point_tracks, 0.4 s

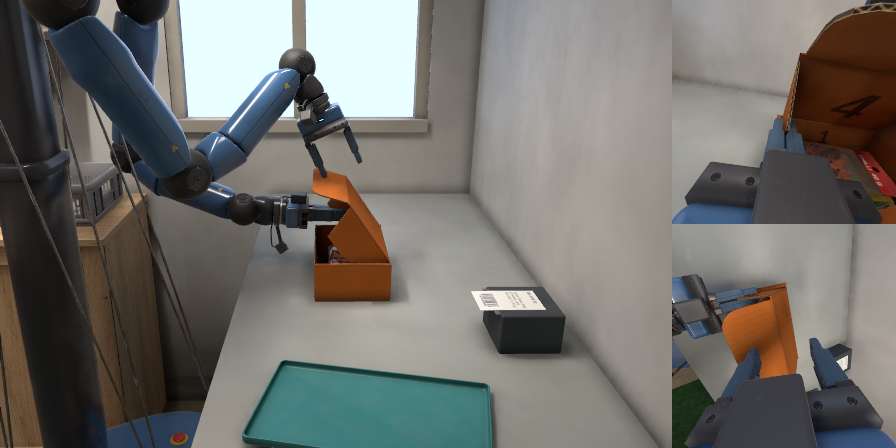R 10 -129 1313, 40 86 31, 92 -38 -12, 70. L 8 -24 1429, 100 5 4, 2 35 -94, 6. Base. Camera 568, 0 -94 -33
0: (316.8, 112.0, 1.276)
1: (320.3, 171.5, 1.319)
2: (358.8, 155.0, 1.308)
10: (287.0, 210.5, 1.424)
11: (338.5, 214.7, 1.417)
12: (338.2, 211.0, 1.441)
base: (0.000, 0.000, 0.000)

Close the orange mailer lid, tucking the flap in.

0: (324.6, 131.3, 1.290)
1: (323.3, 189.6, 1.332)
2: (362.6, 176.3, 1.324)
10: (287.2, 210.4, 1.424)
11: (338.7, 214.2, 1.418)
12: (338.4, 210.8, 1.440)
